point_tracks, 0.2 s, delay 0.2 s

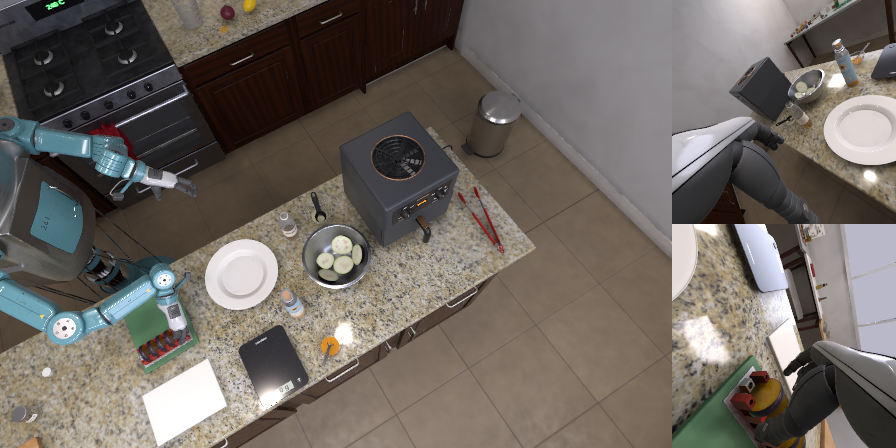R -534 355 1367, -34 62 71, 53 75 -40, 51, tips 15 2 125, 15 92 126, 6 43 74. L -518 -93 1331, 8 43 90, -99 14 2, 96, tips 15 12 123, 21 -106 124, 4 -106 125. Base. Camera 1418, -8 -43 -90
0: (177.5, 312.9, 1.282)
1: (171.0, 320.5, 1.381)
2: (179.0, 338.6, 1.353)
3: (0.015, 0.002, 0.125)
4: (0.015, 0.092, 0.126)
5: (0.006, 0.043, 0.074)
10: (158.4, 174.7, 1.223)
11: (158.1, 197.0, 1.332)
12: (193.1, 191.9, 1.330)
13: (0.015, 0.012, 0.123)
14: (0.021, -0.106, 0.124)
15: (0.004, -0.106, 0.125)
base: (0.000, 0.000, 0.000)

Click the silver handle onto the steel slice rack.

0: (172.0, 310.2, 1.246)
1: (165.9, 318.3, 1.345)
2: (173.9, 336.8, 1.317)
4: (0.015, 0.092, 0.125)
10: (158.5, 174.8, 1.223)
11: (158.1, 197.0, 1.332)
12: (193.2, 192.0, 1.330)
